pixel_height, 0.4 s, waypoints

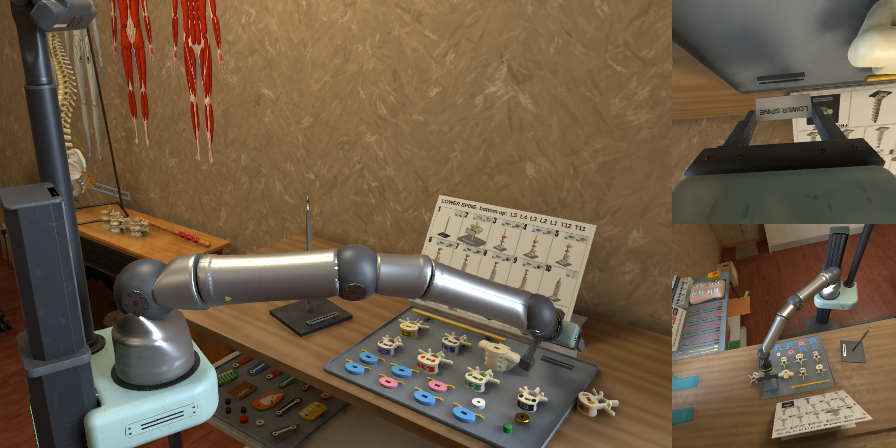R 483 686 1184, 49 61 62, -78 0 62, 79. Base. Camera 754, 0 33 94, 100 1 0

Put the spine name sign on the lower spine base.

R531318108500483500492 B500500500
